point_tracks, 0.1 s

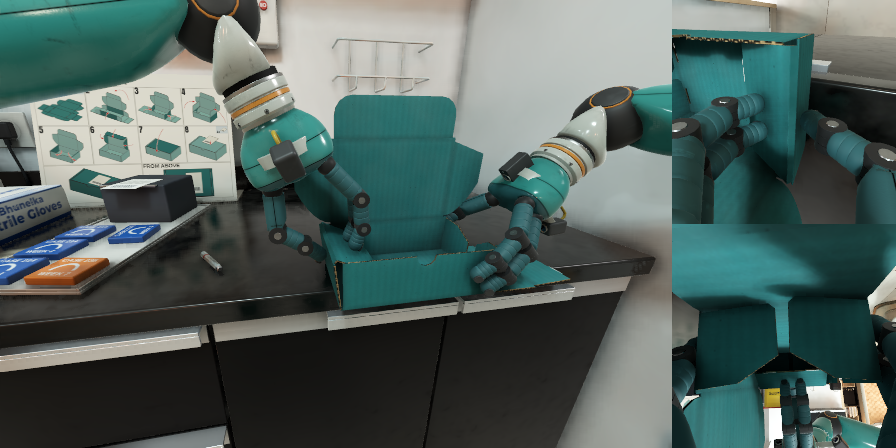R 155 34 351, -73 67 13, 15 34 -93, 112, tips 0 -64 146, 12 65 147, -12 64 146. L -3 21 313, 40 81 42, -90 43 3, 25, tips 0 21 145, 12 -22 147, -12 -20 146. Base. Head -3 20. Camera 181, 0 -94 -34
0: (529.7, 185.5, 0.335)
1: (430.0, 230.7, 0.412)
2: (488.4, 275.6, 0.290)
3: (0.000, -0.064, 0.146)
4: (0.012, 0.065, 0.147)
5: (-0.012, 0.064, 0.146)
10: (282.1, 145.0, 0.262)
11: (314.8, 249.5, 0.314)
12: (349.6, 233.0, 0.313)
13: (0.000, 0.021, 0.145)
14: (0.012, -0.022, 0.147)
15: (-0.012, -0.020, 0.146)
base: (0.000, 0.000, 0.000)
head: (-0.058, 0.351)

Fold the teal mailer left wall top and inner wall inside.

0: (529.3, 186.1, 0.336)
1: (430.1, 231.6, 0.411)
2: (487.9, 275.9, 0.291)
3: (0.000, -0.063, 0.146)
4: (0.012, 0.064, 0.147)
5: (-0.012, 0.064, 0.147)
10: (302.5, 150.1, 0.266)
11: (316.0, 256.0, 0.317)
12: (355.0, 243.0, 0.318)
13: (0.000, 0.023, 0.145)
15: (-0.012, -0.022, 0.146)
